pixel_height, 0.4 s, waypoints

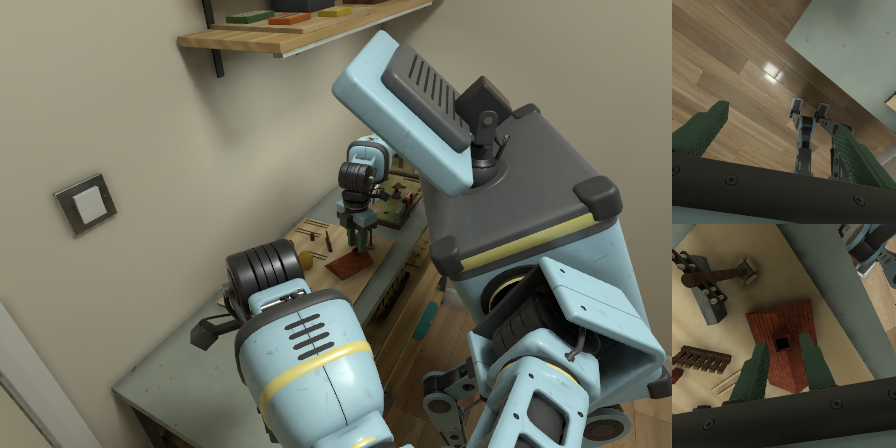R 29 669 892, 0 100 0, 62 0 -79, 33. L -88 497 332, 1 100 0, 9 0 100, 110. Base. Camera 741, -2 56 83, 100 4 0

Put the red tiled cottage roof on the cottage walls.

R356249051501501500500 B500500500
